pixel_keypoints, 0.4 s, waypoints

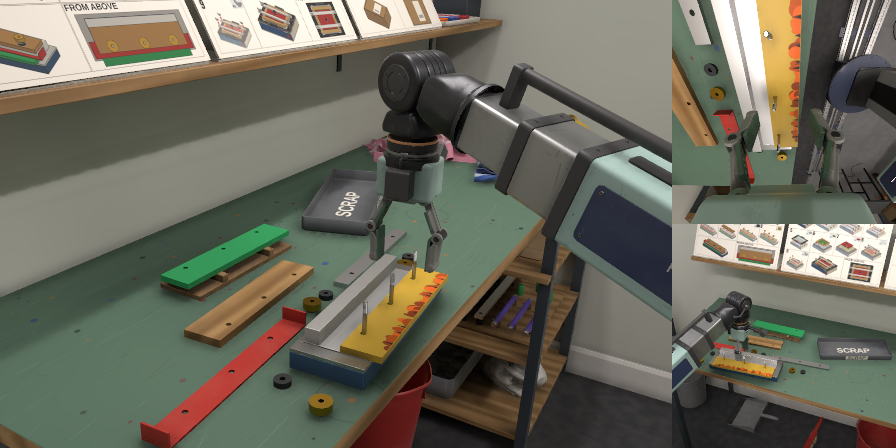R 90 42 876, -3 93 36, 90 18 -40, 64. Base. Camera 469, 3 -93 -36

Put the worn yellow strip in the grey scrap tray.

R570491529536604527593626529 B500500500
